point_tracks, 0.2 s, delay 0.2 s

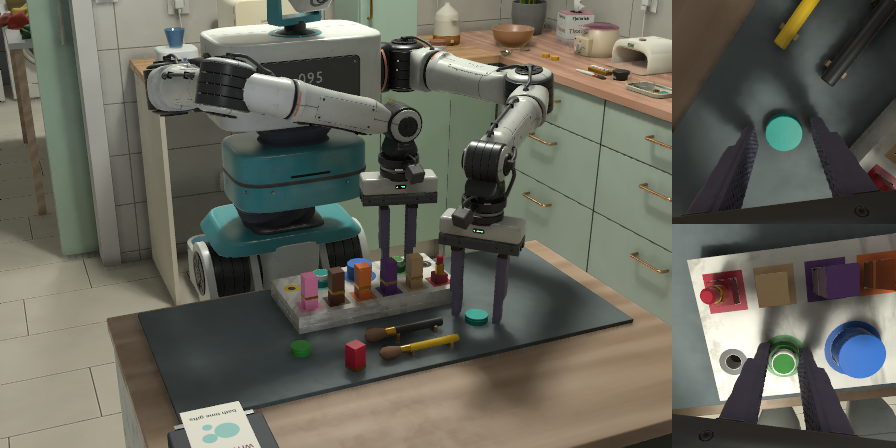R 108 68 1539, 1 93 38, -99 5 -10, 30. L 232 143 1420, 0 93 38, -92 -15 37, 56. Base. Camera 698, -1 -93 -38
0: (396.9, 198.3, 1.493)
1: (409.5, 260.4, 1.542)
2: (381.9, 262.0, 1.536)
10: (480.2, 243.0, 1.374)
11: (453.5, 305.7, 1.434)
12: (498.8, 314.1, 1.406)
base: (0.000, 0.000, 0.000)

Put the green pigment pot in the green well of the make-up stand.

0: (396.3, 198.7, 1.495)
1: (412.4, 260.5, 1.543)
2: (377.7, 262.5, 1.537)
10: (480.3, 242.9, 1.374)
11: (463.4, 307.4, 1.427)
12: (488.6, 312.1, 1.412)
